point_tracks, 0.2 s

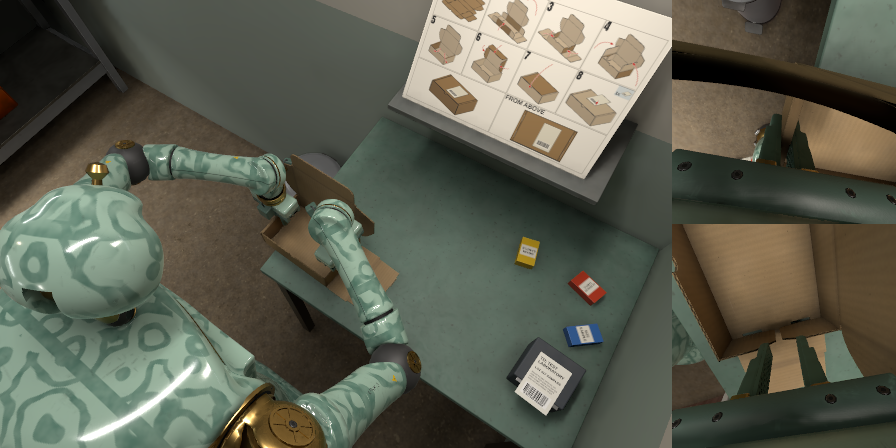R 21 76 1060, 14 37 92, 60 -77 22, 30. L -136 -14 1161, 9 45 89, 79 52 -33, 8. Base. Camera 1669, -8 -45 -89
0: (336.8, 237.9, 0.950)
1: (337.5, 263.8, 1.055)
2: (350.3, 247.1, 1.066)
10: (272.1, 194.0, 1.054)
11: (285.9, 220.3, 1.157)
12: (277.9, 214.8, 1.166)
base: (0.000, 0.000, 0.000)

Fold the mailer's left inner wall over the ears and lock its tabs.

0: (337.1, 239.5, 0.957)
1: (337.3, 266.1, 1.061)
2: (350.7, 248.6, 1.073)
10: (273.2, 195.8, 1.063)
11: (285.6, 221.2, 1.166)
12: (279.7, 217.1, 1.173)
